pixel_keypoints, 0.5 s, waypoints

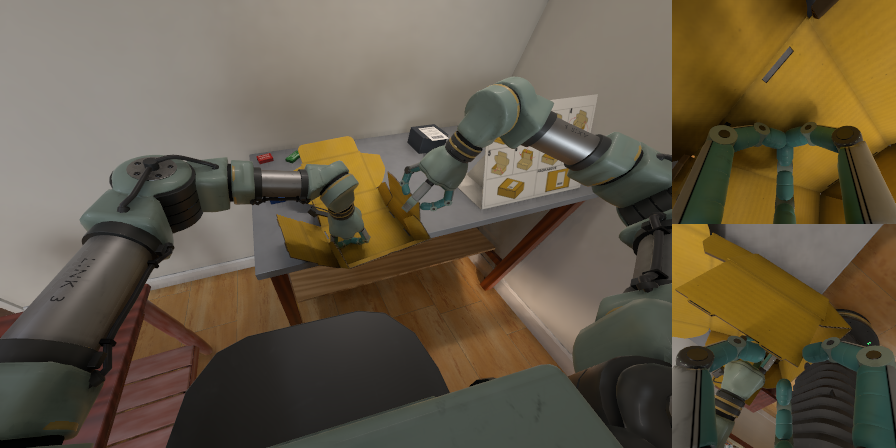R 180 -50 540, -35 58 74, 32 81 -49, 44, tips 0 -31 133, 26 15 133, -26 15 132. L 43 50 640, 19 54 82, -12 -81 57, 0, tips 0 9 133, 6 -2 130, -7 -2 132. Base. Camera 504, 0 -68 -73

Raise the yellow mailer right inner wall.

R648409557601447544612472563t500503498i496498499m503498499 L507493510513523508515532508t500497499i499500500m504501498 B500500500
